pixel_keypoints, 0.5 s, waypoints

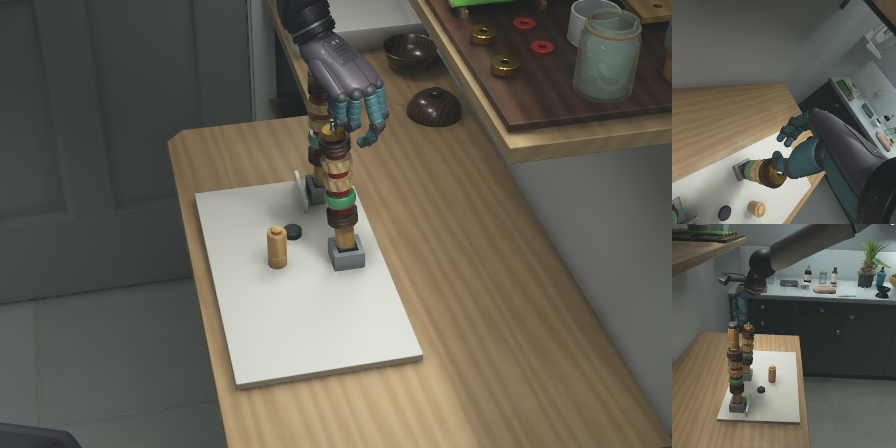R 25 -126 1489, 1 79 62, 74 41 -53, 16, tips 20 37 121, 24 68 125, 6 68 126, -10 40 66, -22 40 59. Base. Camera 1061, 1 -79 -62

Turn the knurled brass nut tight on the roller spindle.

R513241503506355500518363506t499522491i497476493m499477492r500500497l501500498 B499500500
